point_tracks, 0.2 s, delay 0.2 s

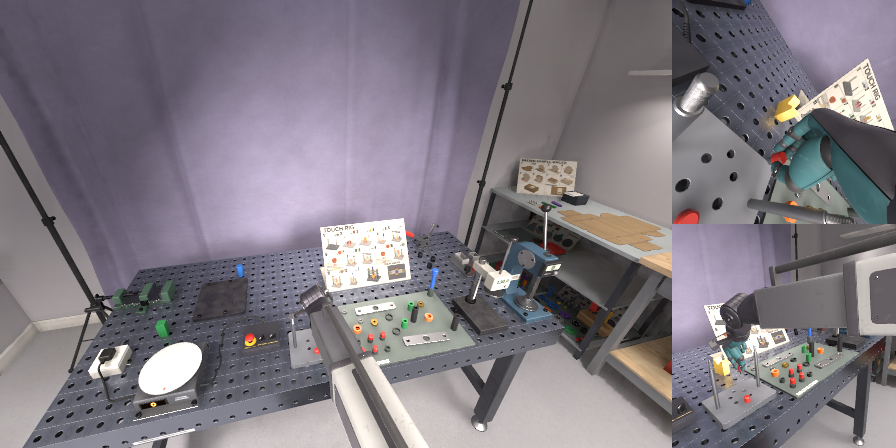R -47 346 1008, 26 83 49, -18 -46 87, 10, tips 15 35 122, 24 61 122, 7 60 123, -8 29 64, -17 31 56. Base. Camera 1720, 0 -88 -47
0: (312.6, 293.1, 0.950)
1: (322.9, 318.9, 0.995)
2: (321.8, 312.8, 1.022)
3: (0.015, 0.035, 0.122)
4: (0.024, 0.061, 0.122)
5: (0.007, 0.060, 0.123)
6: (-0.008, 0.029, 0.064)
7: (-0.017, 0.031, 0.056)
base: (0.000, 0.000, 0.000)

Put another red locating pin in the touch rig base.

0: (309.7, 307.1, 0.933)
1: (320.0, 331.5, 0.983)
2: (319.2, 327.2, 1.001)
3: (0.015, 0.045, 0.118)
4: (0.023, 0.056, 0.121)
5: (0.006, 0.053, 0.120)
6: (-0.008, 0.029, 0.063)
7: (-0.016, 0.031, 0.057)
